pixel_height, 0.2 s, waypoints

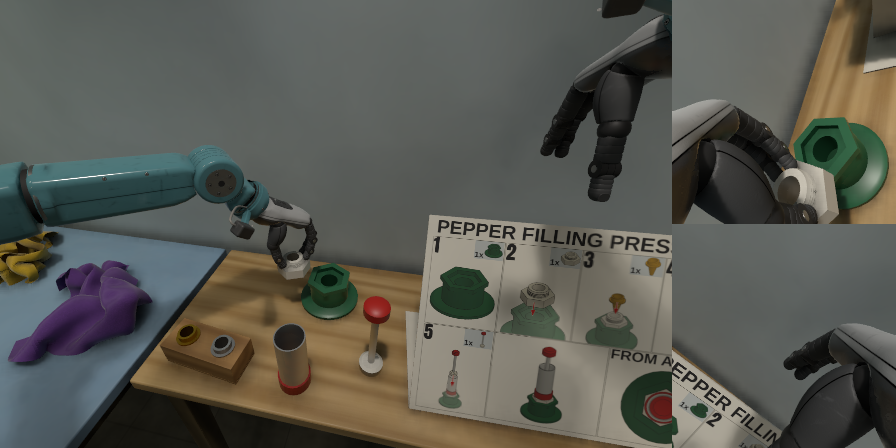R 258 126 304, 0 100 0, 23 0 97, 96, tips 15 -12 123, 21 106 124, 4 106 125. L -81 373 442, 0 100 0, -80 -1 -59, 33, tips 15 -22 125, 21 -70 125, 4 -71 126. Base. Camera 498, 0 56 83, 100 0 0

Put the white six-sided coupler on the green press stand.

R573163372500500500500 L318257117501488500485t501483496i499511498m501507498
